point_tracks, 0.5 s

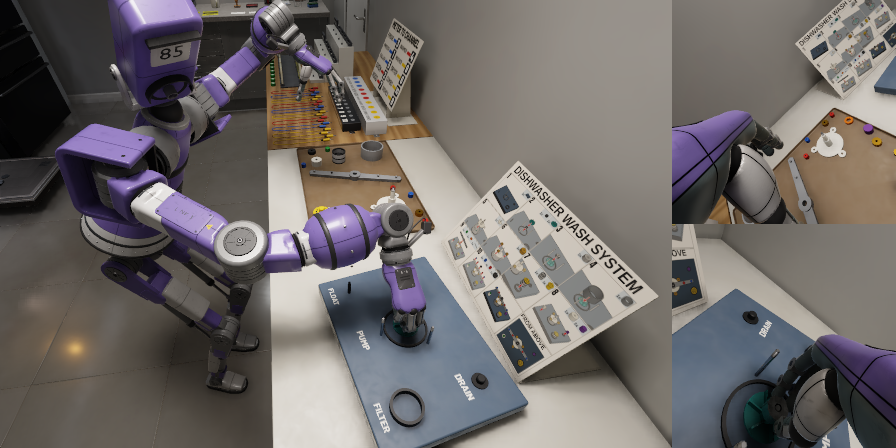R 150 202 748, 0 75 66, 24 64 -73, 13, tips 8 31 124, 24 62 125, 5 57 124, -11 43 56. L -49 -363 1004, 1 75 66, -100 -6 7, 96, tips 15 12 123, 21 -106 124, 4 -106 125, -13 -107 122. Base. Camera 730, -1 -75 -66
0: (413.0, 281.3, 0.669)
1: (401.9, 310.9, 0.760)
2: (407.8, 323.7, 0.736)
3: (0.008, 0.031, 0.124)
4: (0.024, 0.062, 0.125)
5: (0.005, 0.057, 0.124)
6: (-0.011, 0.043, 0.056)
10: (316.3, 52.4, 0.925)
11: (298.1, 96.5, 1.009)
12: (338.1, 97.7, 1.000)
13: (0.015, 0.012, 0.123)
14: (0.021, -0.106, 0.124)
15: (0.004, -0.106, 0.125)
16: (-0.013, -0.107, 0.122)
base: (0.000, 0.000, 0.000)

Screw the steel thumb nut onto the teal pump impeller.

0: (416.1, 265.2, 0.658)
1: (403.4, 295.6, 0.753)
2: (412.2, 311.1, 0.723)
3: (0.009, 0.025, 0.124)
4: (0.023, 0.067, 0.125)
5: (0.005, 0.062, 0.124)
6: (-0.011, 0.042, 0.057)
10: (316.7, 52.6, 0.925)
11: (298.5, 96.6, 1.009)
12: (338.5, 97.9, 1.001)
base: (0.000, 0.000, 0.001)
